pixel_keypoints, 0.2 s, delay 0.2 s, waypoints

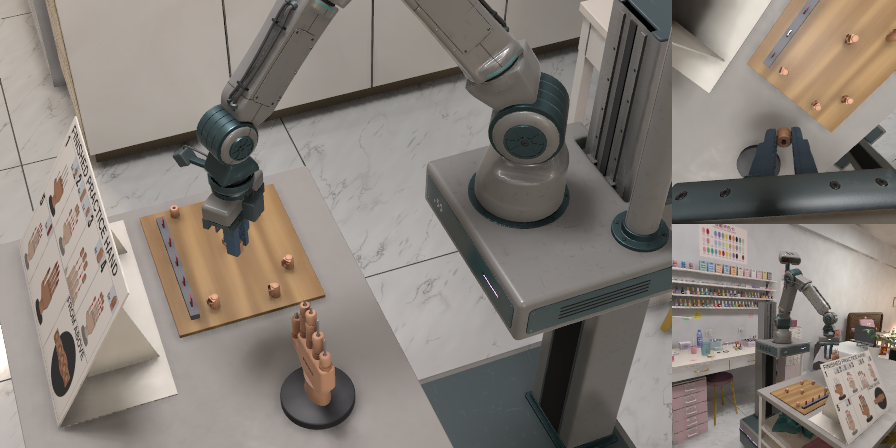R -155 30 1762, 0 71 71, 43 -64 64, 16. Base. Camera 1470, -1 -70 -71

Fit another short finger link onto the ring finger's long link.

R433468445431560451444547445 B500500499
